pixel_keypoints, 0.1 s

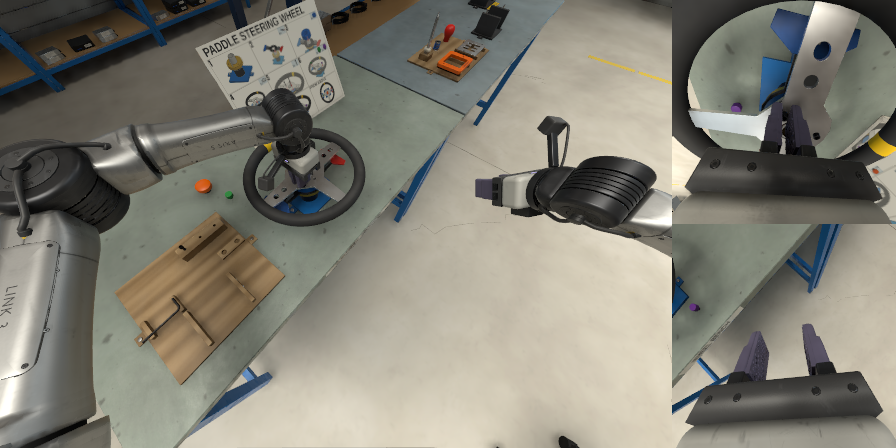R 329 -80 469, -13 -22 97, 98 -18 9, 44. L -88 -114 560, 0 45 89, -77 -57 29, 9. Base. Head 0 63. Camera 565, 0 -45 -89

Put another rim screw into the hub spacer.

R716448500 L456376501458425505470438497 B500500500
